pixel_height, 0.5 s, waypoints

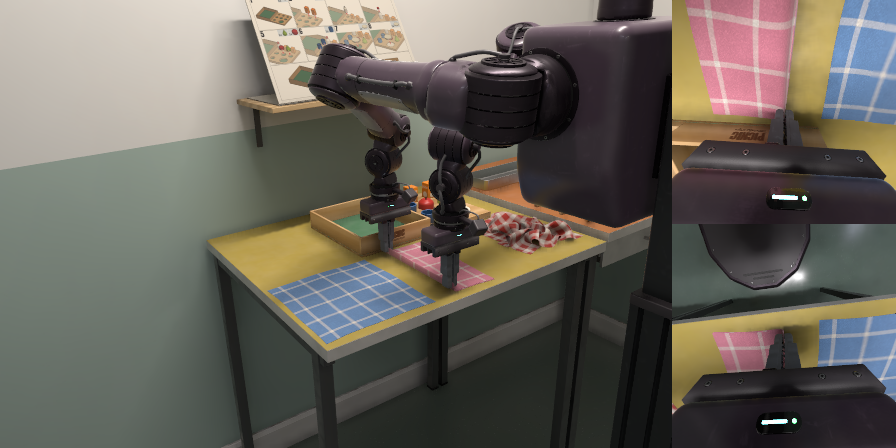R 200 516 1008, 0 100 0, -87 0 -49, 2. L 90 516 1202, 1 100 0, -87 0 -49, 2. Base. Camera 539, -2 35 94, 100 6 0

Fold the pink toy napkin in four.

R445283017500500500498 L382248017500500500498 B500500500
